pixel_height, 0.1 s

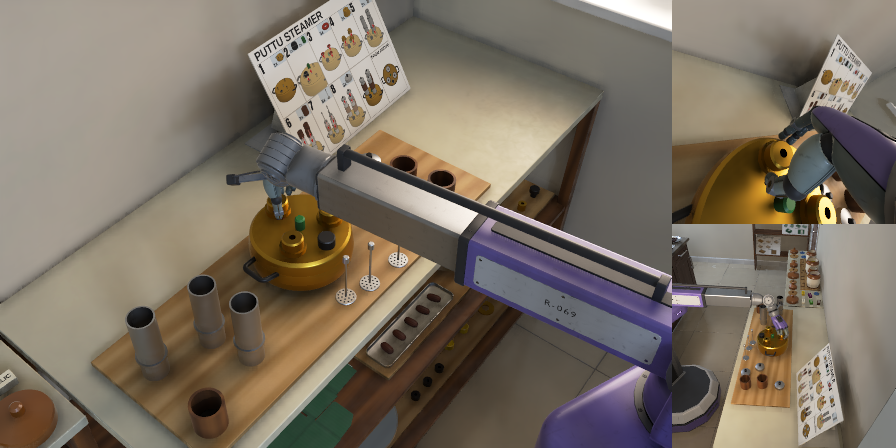R -123 1018 1074, 1 100 -1, -11 1 99, 52, tips 15 14 122, 23 81 123, 6 82 123, -8 31 78, -18 32 70. Base. Camera 1148, -1 71 70, 100 1 0

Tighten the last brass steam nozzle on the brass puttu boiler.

R277200132500443502501t500500500i500500500m500501500r500500500l500500501 B500500500
